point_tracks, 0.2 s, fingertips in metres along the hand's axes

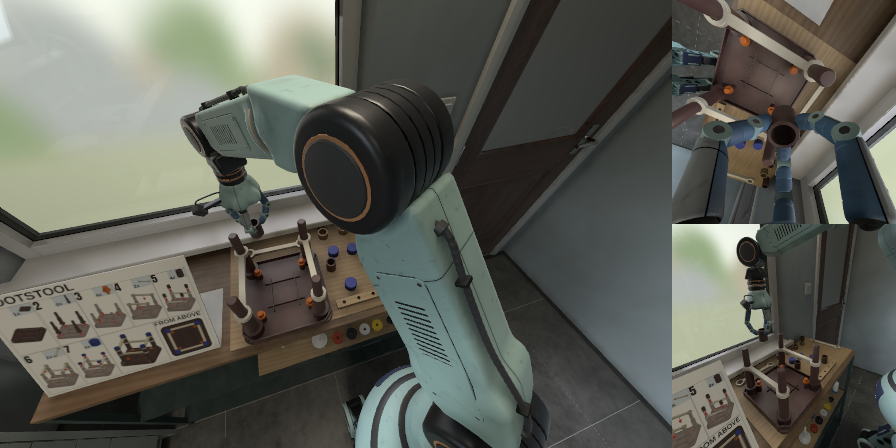R -215 0 598, 2 66 75, -26 -72 64, 29, tips 0 -24 146, 20 11 146, -18 10 146. Base. Camera 743, 0 -66 -75
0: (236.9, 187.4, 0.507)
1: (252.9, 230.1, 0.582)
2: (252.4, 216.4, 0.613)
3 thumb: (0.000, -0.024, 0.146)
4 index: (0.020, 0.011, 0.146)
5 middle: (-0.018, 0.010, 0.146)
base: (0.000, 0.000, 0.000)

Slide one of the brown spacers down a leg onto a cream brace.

0: (215.3, 182.6, 0.504)
1: (234.8, 223.7, 0.584)
2: (233.2, 214.7, 0.604)
3 thumb: (0.000, -0.010, 0.140)
4 index: (0.002, 0.001, 0.137)
5 middle: (0.000, 0.001, 0.136)
